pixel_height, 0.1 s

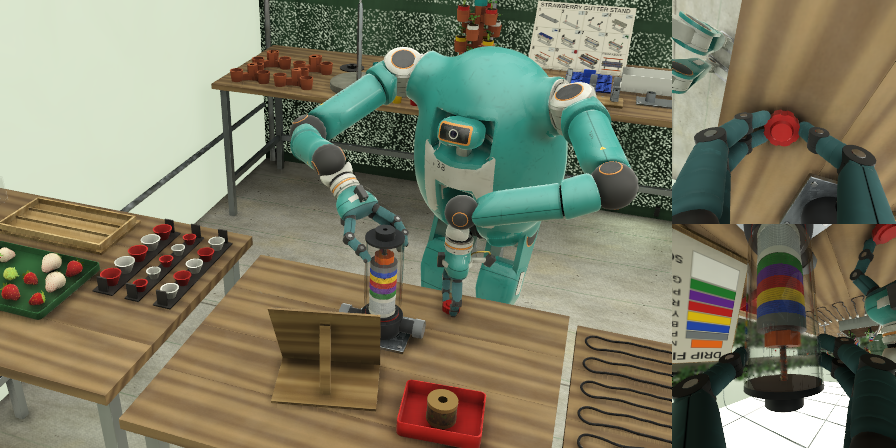R 101 769 1278, 48 52 -71, 82 1 57, 72, tips 0 -46 146, 12 43 147, -12 43 147. L 266 954 1347, 0 100 0, -3 0 -100, 29, tips 0 23 145, 12 -22 146, -12 -24 146. Base. Camera 975, 0 49 87, 100 -1 0

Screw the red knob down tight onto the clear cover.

R383248206500500500485t500527496i500479497m500480497 L451303023500500500485t500477491i500518494m500518495 B500500500
